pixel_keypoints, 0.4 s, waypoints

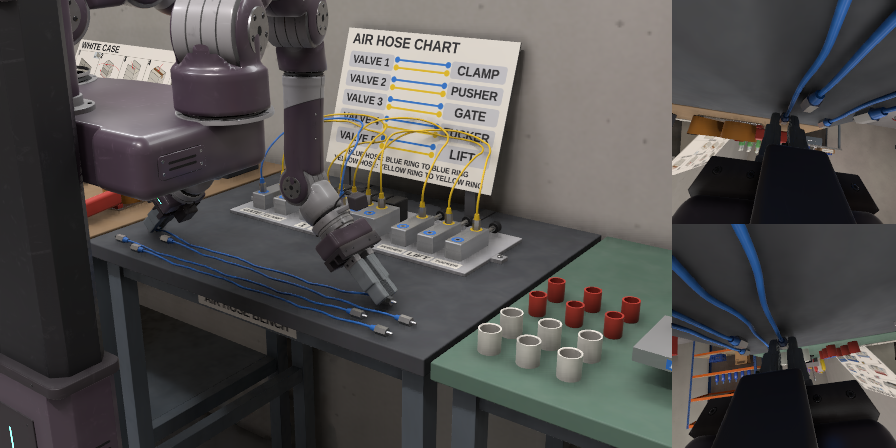R 76 110 1423, 58 79 -20, 63 -28 72, 13. L -359 -4 1758, -55 50 67, -63 27 -72, 13. Base. Camera 621, -2 -94 -34

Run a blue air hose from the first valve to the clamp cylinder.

R507400490531504516539499507 L336350503322427499328422494 B500500500
